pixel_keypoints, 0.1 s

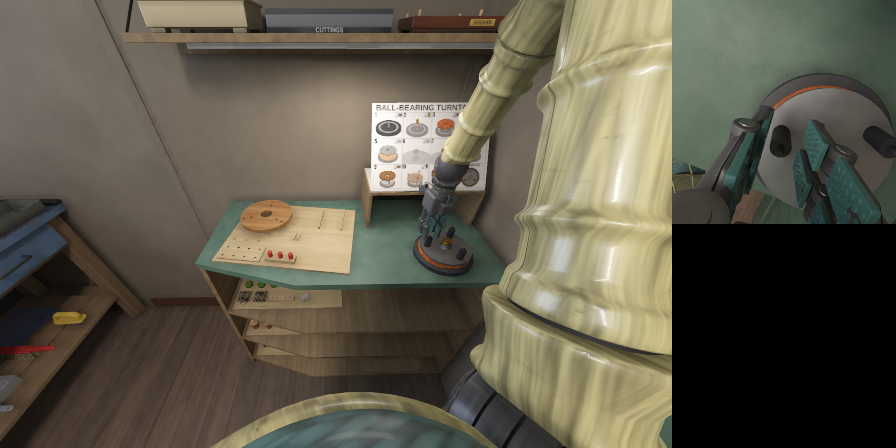R 317 19 785, 0 78 63, 99 -10 13, 31. Camera 613, 0 -78 -63

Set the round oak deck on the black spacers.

R601454485584502486598500486
